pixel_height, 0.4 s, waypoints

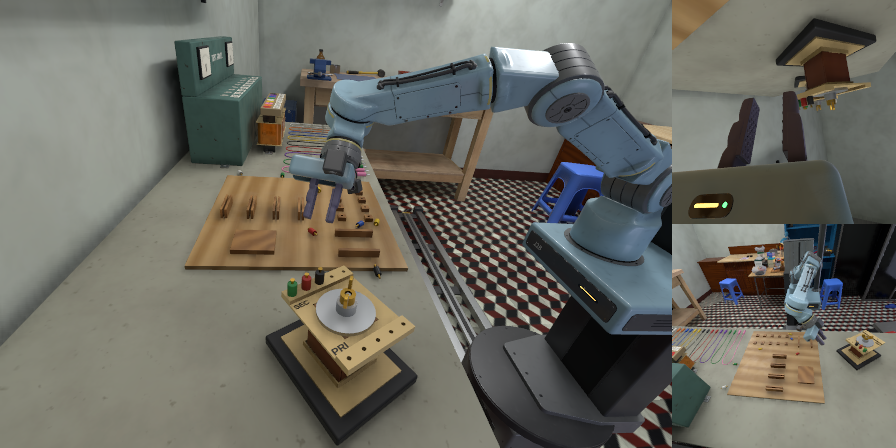R 9 256 460, -16 74 -66, 97 -2 -25, 26. Base. Camera 377, 5 51 86, 100 -9 0

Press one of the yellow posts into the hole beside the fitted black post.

R324188091507497499500 B500500500
